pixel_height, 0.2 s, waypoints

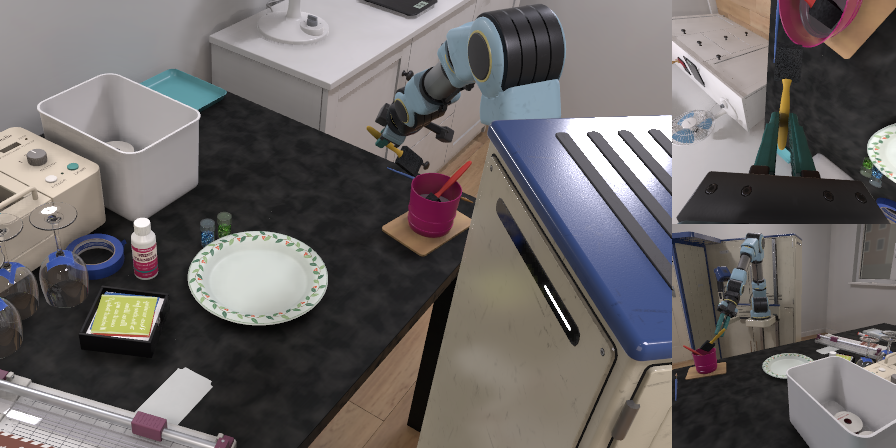R 162 817 1331, -14 72 68, -38 60 -71, 13. Camera 1032, 5 62 79, 100 -8 0

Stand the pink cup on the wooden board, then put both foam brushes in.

R401126236498535541487
